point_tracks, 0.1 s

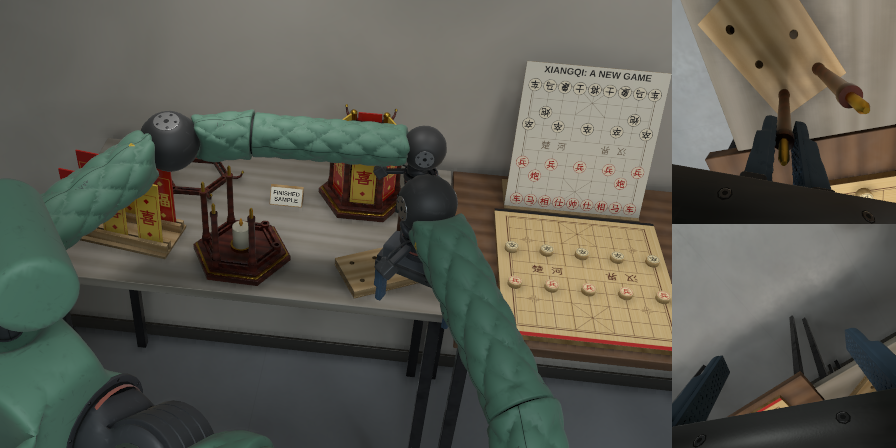R 126 133 1369, -4 78 62, -86 -35 38, 110. L 165 13 1785, -5 78 62, 51 -52 69, 15. Base. Camera 1256, 4 -78 -63
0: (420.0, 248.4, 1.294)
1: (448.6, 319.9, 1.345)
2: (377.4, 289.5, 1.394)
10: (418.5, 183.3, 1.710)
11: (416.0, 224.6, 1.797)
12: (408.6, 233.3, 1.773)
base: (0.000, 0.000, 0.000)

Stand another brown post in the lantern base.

0: (420.1, 248.4, 1.295)
1: (448.7, 319.9, 1.345)
2: (377.4, 289.5, 1.394)
10: (418.8, 177.2, 1.701)
11: (415.7, 219.9, 1.785)
12: (409.7, 226.8, 1.766)
